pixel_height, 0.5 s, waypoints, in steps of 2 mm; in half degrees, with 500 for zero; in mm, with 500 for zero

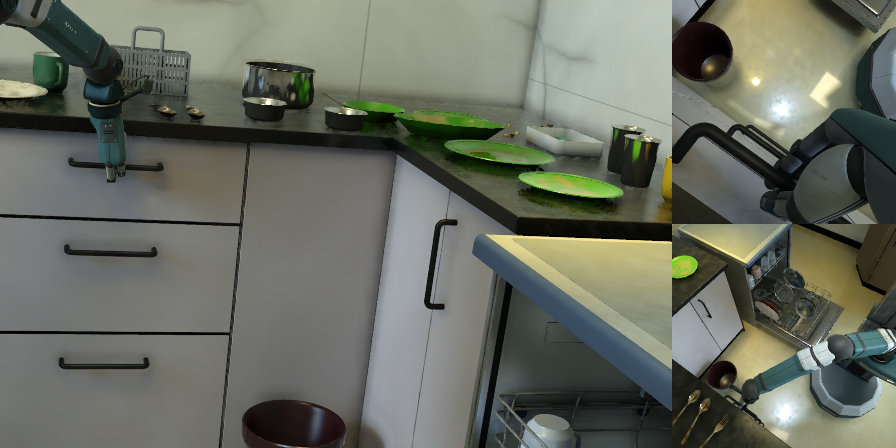R -394 472 2003, -4 67 74, 18 73 -66, 3, tips 16 37 124, 21 54 126, 4 56 125. Camera 1232, 3 26 97, 99 -12 0

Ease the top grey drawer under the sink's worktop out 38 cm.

R117169379500500500498t501512496i500490496m500494498
